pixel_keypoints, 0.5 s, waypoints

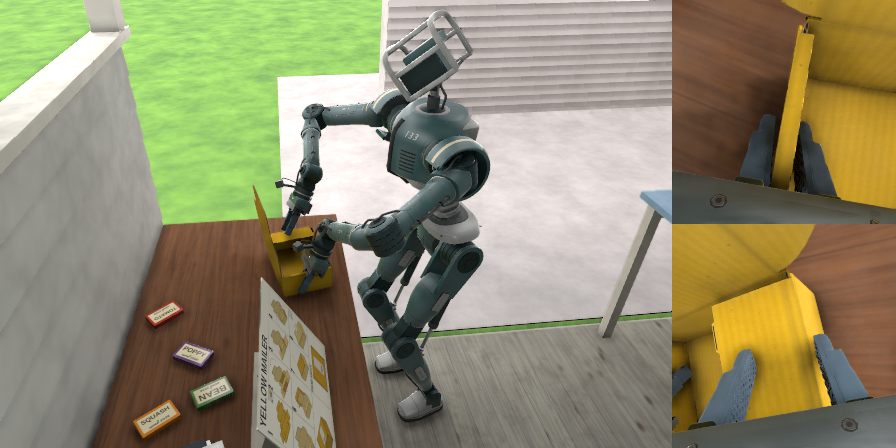R -167 19 1712, -41 91 11, -28 -24 93, 50. L -108 197 1569, -45 85 26, -29 -42 86, 16. Base. Camera 1839, 0 -83 -56

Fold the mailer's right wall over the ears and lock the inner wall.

R462456496451508498447500498 L481549504464594499466600504 B500500500
